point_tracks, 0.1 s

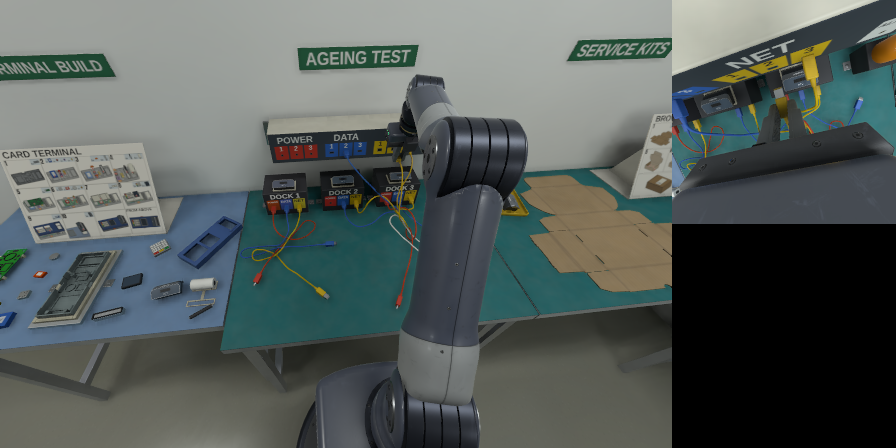R 191 -205 775, -3 39 92, 99 -8 7, 13. Base. Head -6 47. Camera 654, 0 -68 -73
0: (409.6, 126.7, 0.665)
1: (392.3, 156.1, 0.774)
2: (403.0, 155.4, 0.776)
base: (0.000, 0.000, 0.000)
head: (-0.104, 0.821)

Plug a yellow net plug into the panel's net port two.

0: (409.3, 125.9, 0.667)
1: (394.1, 155.2, 0.777)
2: (400.6, 154.8, 0.778)
